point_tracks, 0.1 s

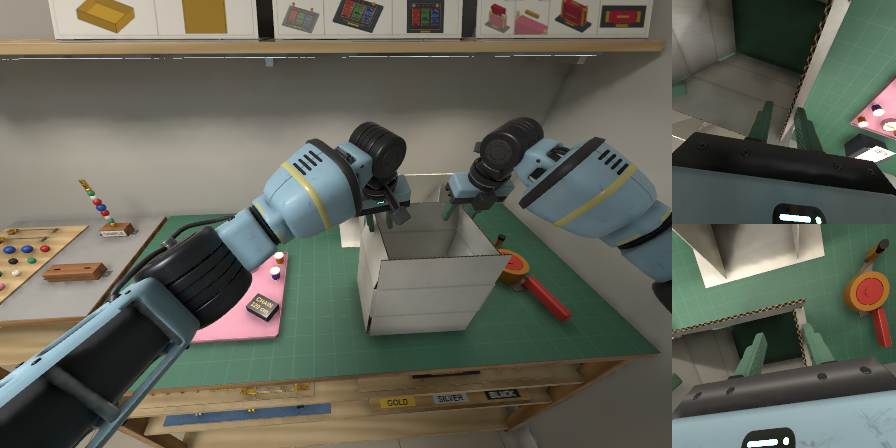R 294 -23 593, -1 54 84, 100 -4 3, 51. L 101 1 561, 17 57 80, -98 19 8, 31. Base. Camera 624, 0 -78 -62
0: (482.8, 178.9, 0.492)
1: (442.8, 214.1, 0.592)
2: (471.9, 212.9, 0.594)
10: (377.4, 187.0, 0.465)
11: (368.3, 225.4, 0.563)
12: (390.4, 221.1, 0.559)
base: (0.000, 0.000, 0.000)

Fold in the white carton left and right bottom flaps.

0: (473.9, 182.0, 0.495)
1: (435.5, 216.3, 0.595)
2: (464.1, 215.2, 0.597)
10: (375.0, 192.0, 0.472)
11: (375.1, 228.3, 0.570)
12: (396.2, 221.5, 0.561)
